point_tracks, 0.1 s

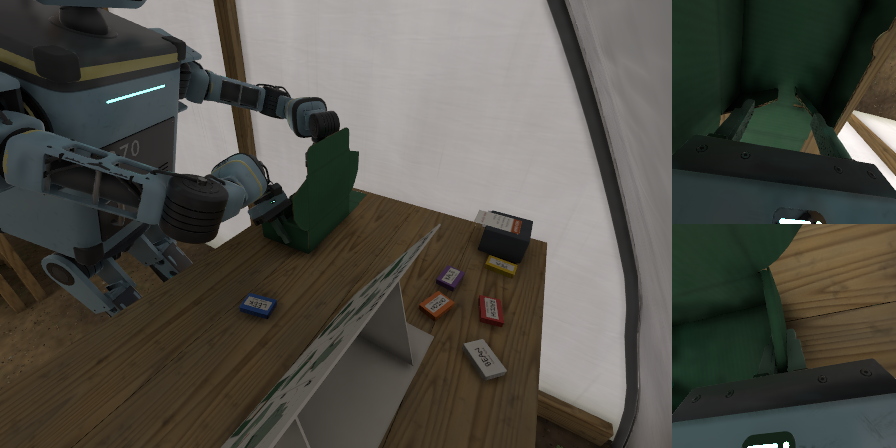R -133 37 862, 49 84 22, -49 47 -73, 9. L -37 -112 997, -1 83 56, -87 -29 40, 79. Base. Camera 544, 1 -83 -56
0: (264.4, 199.2, 0.836)
1: (290.7, 233.4, 0.873)
2: (284.4, 238.7, 0.851)
10: (323.3, 152.9, 0.930)
11: (310.8, 184.6, 1.017)
12: (337.0, 192.1, 0.977)
base: (0.000, 0.000, 0.000)

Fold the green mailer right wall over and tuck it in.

0: (265.2, 198.6, 0.839)
1: (292.7, 232.1, 0.878)
2: (282.9, 239.7, 0.845)
10: (323.1, 158.6, 0.942)
11: (310.7, 189.6, 1.029)
12: (336.6, 197.1, 0.989)
